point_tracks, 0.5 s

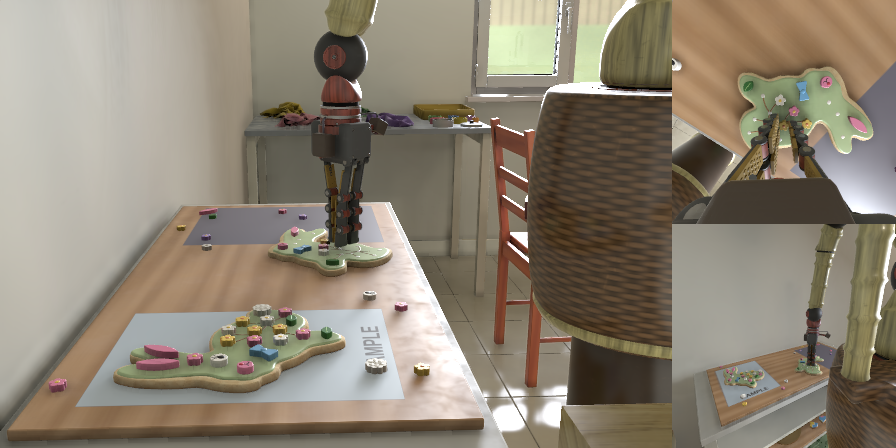R 8 13 1135, 0 97 25, -68 -18 71, 15. Base. Camera 353, -1 -97 -25
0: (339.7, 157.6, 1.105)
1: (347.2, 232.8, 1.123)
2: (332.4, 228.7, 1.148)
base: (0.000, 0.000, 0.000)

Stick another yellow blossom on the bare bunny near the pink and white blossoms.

0: (339.9, 162.5, 1.108)
1: (350.8, 238.4, 1.120)
2: (329.5, 232.4, 1.155)
